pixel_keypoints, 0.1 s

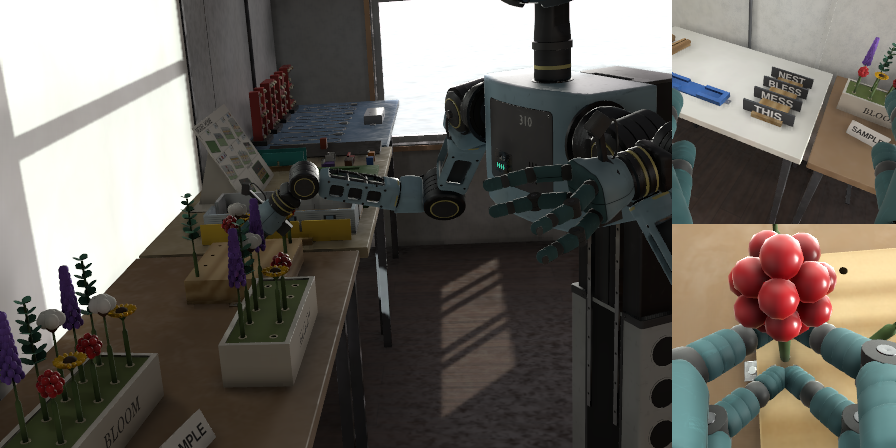R -216 50 2021, -67 66 35, 19 -30 93, 3, tips 19 -9 130, 19 10 130, -19 5 130, -19 -5 130. L 213 -8 1044, -93 35 -11, -25 -39 89, 112, tips 19 66 131, 19 -66 131, -19 -66 131, -19 66 131. Base. Camera 752, -8 -95 -29

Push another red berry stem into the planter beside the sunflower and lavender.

R438464496402519497404516494t500514493i500477487m500479486r500522486 L774436500658458500707523500 B500500500
